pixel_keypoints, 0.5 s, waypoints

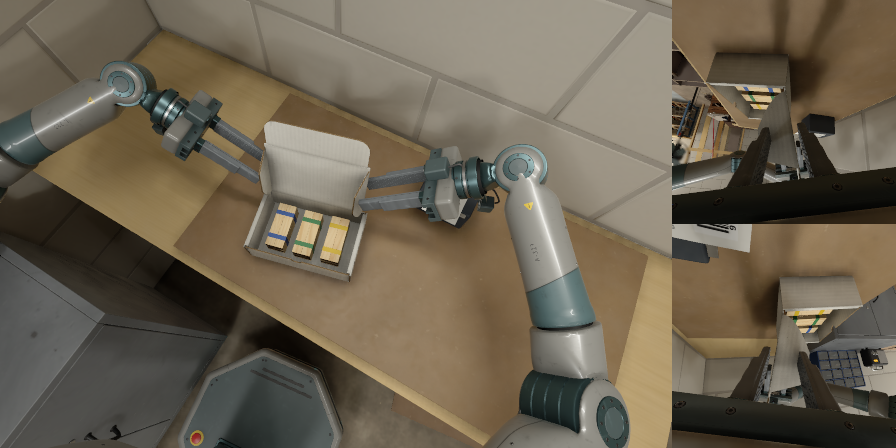R 65 -58 666, -84 9 54, -26 80 -54, 43. L -153 -114 691, 79 50 35, 26 -80 54, 42. Base. Camera 764, -1 -36 -93

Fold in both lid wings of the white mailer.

R573425508518429498513451517 L387360494445402486438424503 B500500500
